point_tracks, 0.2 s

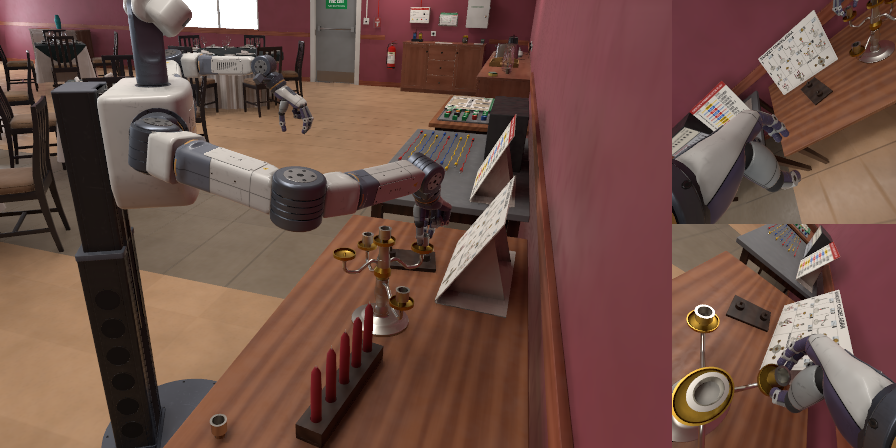R 218 30 1269, -2 92 40, 46 -35 82, 35, tips 15 22 124, 23 72 125, 6 71 125, -10 40 66, -21 39 60. L -140 -319 1714, -2 92 40, -97 -11 21, 55, tips 15 -12 125, 24 -82 125, 6 -82 126, -10 -40 66, -21 -39 59. Base. Camera 769, 2 -92 -40
0: (427.1, 189.6, 1.222)
1: (419.3, 239.3, 1.247)
2: (426.3, 231.2, 1.292)
3: (0.015, 0.022, 0.124)
4: (0.023, 0.072, 0.125)
5: (0.006, 0.071, 0.125)
6: (-0.010, 0.040, 0.066)
7: (-0.021, 0.039, 0.060)
10: (292.6, 91.0, 1.665)
11: (282.6, 126.8, 1.721)
12: (304.0, 128.3, 1.706)
13: (0.015, -0.012, 0.125)
14: (0.024, -0.082, 0.125)
15: (0.006, -0.082, 0.126)
16: (-0.010, -0.040, 0.066)
17: (-0.021, -0.039, 0.059)
base: (0.000, 0.000, 0.000)

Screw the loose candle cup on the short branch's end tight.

0: (427.3, 189.9, 1.223)
1: (424.1, 240.2, 1.245)
2: (422.2, 231.0, 1.296)
4: (0.023, 0.072, 0.126)
5: (0.006, 0.072, 0.125)
7: (-0.021, 0.039, 0.059)
10: (292.6, 91.0, 1.666)
11: (282.5, 126.8, 1.722)
12: (304.0, 128.3, 1.706)
17: (-0.022, -0.039, 0.059)
